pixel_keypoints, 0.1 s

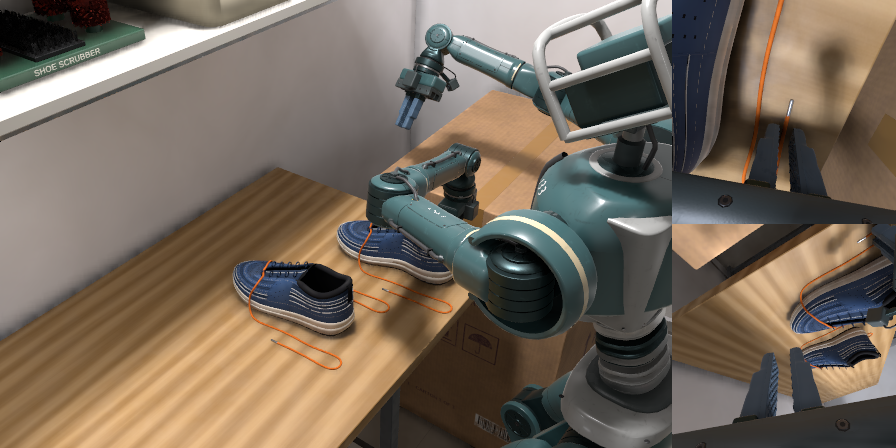R 161 -239 1546, -40 91 10, 61 35 -71, 14. L 267 38 1494, 0 83 55, 54 -47 70, 12. Base. Camera 919, -3 -82 -57

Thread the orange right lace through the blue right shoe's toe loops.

R587277500 L620460503618522503612532503 B500500500
